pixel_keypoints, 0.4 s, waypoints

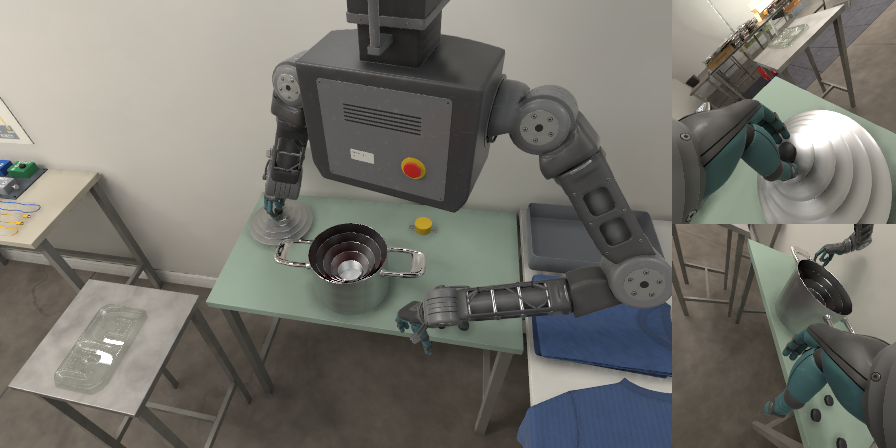R 201 290 1121, 21 78 60, -52 -43 74, 79, tips 15 0 124, 21 93 125, 4 94 126, -12 94 122. L -214 -58 1624, 11 69 71, 48 -67 57, 41, tips 15 -18 124, 24 -75 126, 6 -75 125, -10 -40 66. Base. Camera 1171, -11 -70 -71

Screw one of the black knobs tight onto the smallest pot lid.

R573622500590685502566652497t500500500i500500500m500500500r500500500 L434438500445468498438482502t500494500i500506500m500506500r500500500
